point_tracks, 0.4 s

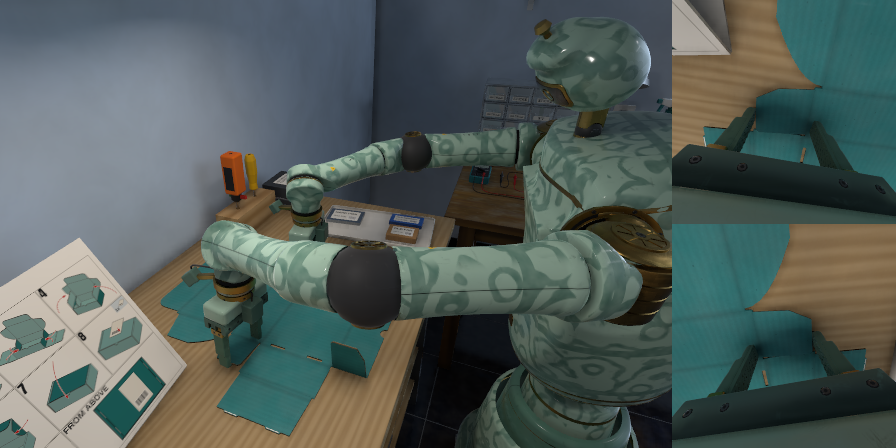R -63 93 969, 1 84 54, 28 -52 80, 73. L -173 222 744, -3 89 45, 49 -38 79, 73. Base. Camera 576, -1 -87 -49
0: (306.1, 219.5, 0.904)
1: (301.9, 274.3, 0.931)
2: (315.0, 250.9, 1.006)
10: (235.0, 290.3, 0.690)
11: (256.5, 329.4, 0.780)
12: (222.2, 360.5, 0.707)
base: (0.000, 0.000, 0.000)

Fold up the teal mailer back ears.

0: (321.5, 219.2, 0.889)
1: (300.7, 270.5, 0.919)
2: (315.0, 249.0, 0.994)
10: (252.5, 293.5, 0.674)
11: (258.4, 321.7, 0.780)
12: (226.3, 354.4, 0.709)
